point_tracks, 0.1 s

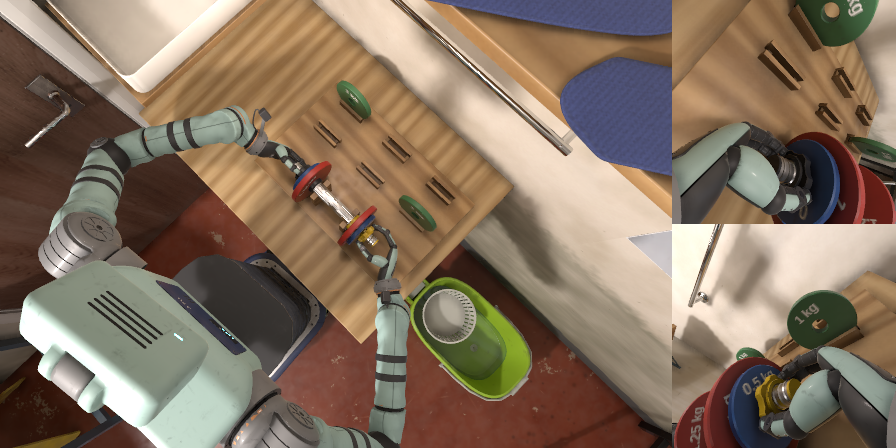R 77 29 987, -71 -70 11, 69 -65 31, 40, tips 11 13 104, 18 66 105, 3 66 105. L -84 -130 1013, 70 70 -10, -30 16 -94, 40, tips 14 -13 104, 17 -66 105, 3 -66 105. Base. Camera 1067, -1 -14 -99
0: (402.9, 270.2, 0.974)
1: (358.3, 243.3, 0.978)
2: (374.9, 226.7, 0.996)
3: (0.011, 0.013, 0.104)
4: (0.018, 0.066, 0.105)
5: (0.003, 0.066, 0.105)
10: (267.8, 137.6, 1.025)
11: (296.2, 171.1, 0.984)
12: (305.4, 170.2, 1.041)
13: (0.014, -0.013, 0.104)
14: (0.017, -0.066, 0.105)
15: (0.003, -0.066, 0.105)
base: (0.000, 0.000, 0.000)

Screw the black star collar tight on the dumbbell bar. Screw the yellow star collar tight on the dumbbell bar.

0: (402.2, 269.5, 0.974)
1: (360.6, 239.7, 0.973)
2: (370.9, 229.6, 1.001)
3: (0.017, 0.047, 0.093)
4: (0.017, 0.043, 0.099)
5: (0.004, 0.055, 0.102)
10: (268.6, 138.6, 1.027)
11: (296.2, 174.6, 0.997)
12: (307.1, 168.6, 1.031)
13: (0.015, -0.048, 0.092)
14: (0.017, -0.042, 0.099)
15: (0.004, -0.053, 0.102)
